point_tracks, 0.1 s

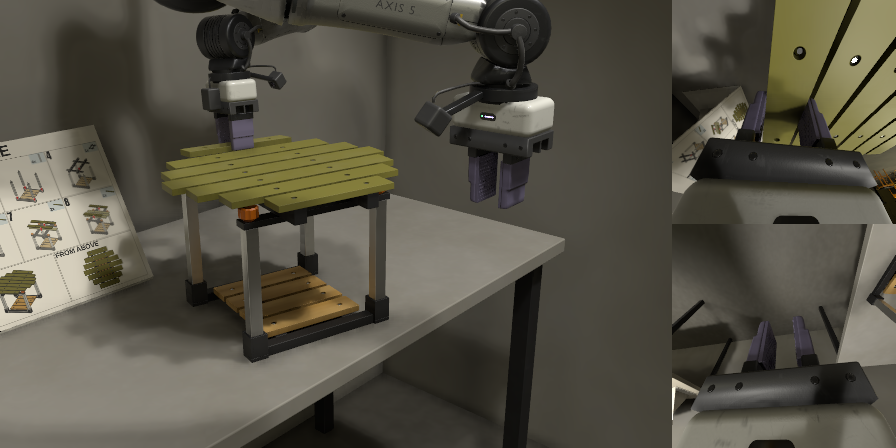R 176 -36 836, 2 94 34, -73 -22 65, 24. L -171 -142 1313, 6 97 25, 53 18 -83, 41. Base. Camera 1317, -1 -94 -35
0: (502.9, 79.5, 0.795)
1: (514.4, 194.1, 0.822)
2: (479.1, 186.2, 0.850)
10: (227.9, 68.7, 1.283)
11: (242.5, 141.6, 1.287)
12: (227.4, 138.6, 1.338)
base: (0.000, 0.000, 0.000)

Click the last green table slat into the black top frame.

0: (502.9, 79.4, 0.795)
1: (514.3, 194.0, 0.822)
2: (479.0, 186.1, 0.850)
10: (227.8, 69.5, 1.284)
11: (244.5, 142.6, 1.282)
12: (225.7, 139.0, 1.345)
